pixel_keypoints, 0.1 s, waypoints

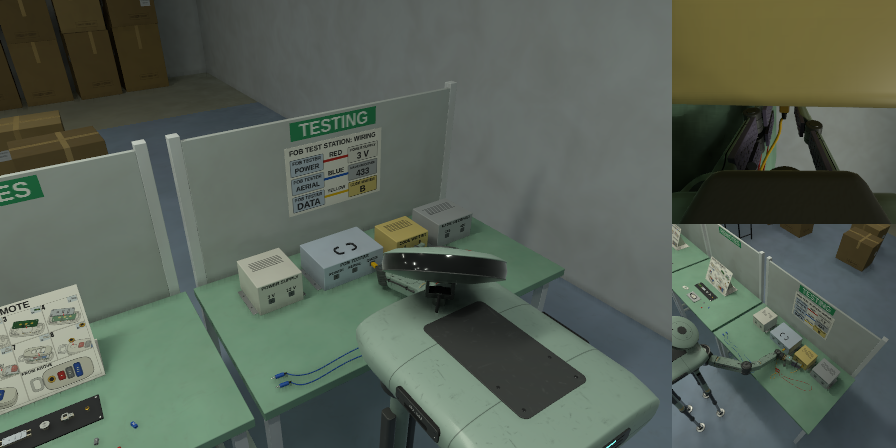R 358 108 2035, 67 -36 65, 0 -88 -48, 27. Base. Camera 1966, -2 -87 -50

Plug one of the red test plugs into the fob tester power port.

R566555498582543497583533500 B500500500
